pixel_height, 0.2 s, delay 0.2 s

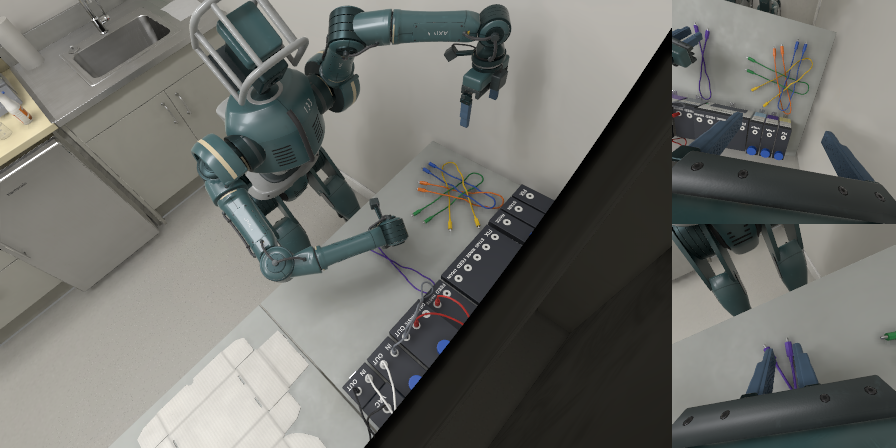R -71 971 591, -33 81 49, 84 1 55, 25. L 238 667 741, 0 100 0, 72 0 70, 110. Base. Camera 1039, -16 82 54, 98 19 0

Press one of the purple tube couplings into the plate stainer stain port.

R371234055500499500500 L478107372
